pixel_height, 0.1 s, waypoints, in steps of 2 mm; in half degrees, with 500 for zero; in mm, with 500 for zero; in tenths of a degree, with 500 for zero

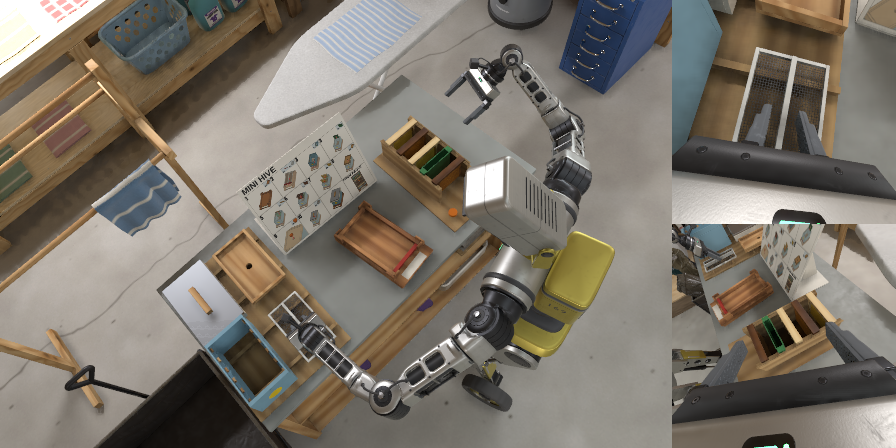R 151 1412 1040, -73 62 -30, -38 0 93, 110. L -388 1645 442, -41 79 46, 75 0 66, 35. Base. Camera 2486, -15 89 42, 99 16 0

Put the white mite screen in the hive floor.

R457106537500500500500 L298322421500500500465
